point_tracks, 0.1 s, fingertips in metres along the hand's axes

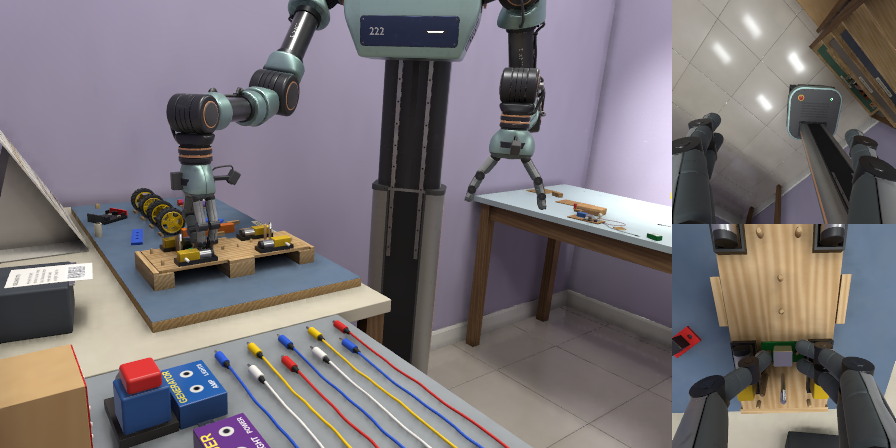R -258 31 985, -3 97 26, 58 23 -78, 26, tips 0 -22 146, 12 20 147, -12 21 147. L 363 -55 1122, -4 96 26, -96 -11 25, 126, tips 0 75 145, 12 -74 147, -12 -74 147. Base. Camera 379, 4 -96 -27
0: (195.5, 176.5, 0.953)
1: (193.7, 236.5, 1.002)
2: (202.9, 242.6, 0.967)
3 thumb: (0.000, -0.022, 0.146)
4 index: (0.012, 0.020, 0.147)
5 middle: (-0.012, 0.021, 0.147)
10: (511.5, 141.1, 1.090)
11: (469.4, 194.1, 1.140)
12: (540.5, 200.6, 1.103)
13 thumb: (0.000, 0.075, 0.145)
14 index: (0.012, -0.074, 0.147)
15 middle: (-0.012, -0.074, 0.147)
base: (0.000, 0.000, 0.000)

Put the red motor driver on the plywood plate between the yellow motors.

0: (195.2, 174.1, 0.953)
1: (193.4, 234.3, 1.002)
2: (202.6, 240.3, 0.966)
3 thumb: (0.000, -0.022, 0.145)
10: (511.3, 141.0, 1.090)
11: (469.4, 194.2, 1.140)
12: (540.5, 200.5, 1.103)
